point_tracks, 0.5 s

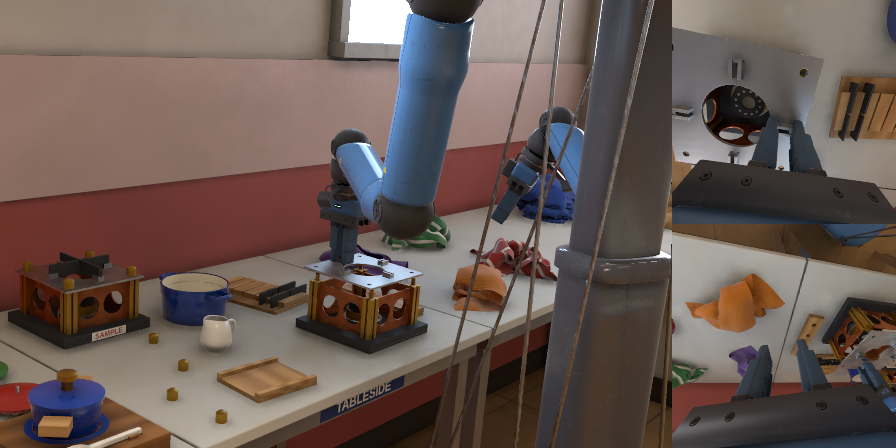R 352 -20 1893, -46 82 35, -35 19 -92, 34. L 13 66 1797, -8 97 23, -75 -21 62, 19. Base. Camera 613, 7 -97 -23
0: (530.0, 166.2, 1.851)
1: (502.3, 211.2, 1.917)
2: (497.7, 215.8, 1.868)
10: (345.9, 197.7, 1.770)
11: (334.0, 253.3, 1.810)
12: (348.5, 257.7, 1.785)
base: (0.000, 0.000, 0.000)

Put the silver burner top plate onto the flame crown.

0: (530.2, 166.1, 1.851)
1: (502.5, 211.2, 1.917)
2: (498.0, 215.7, 1.867)
10: (346.9, 200.3, 1.774)
11: (339.5, 257.3, 1.806)
12: (347.0, 259.3, 1.793)
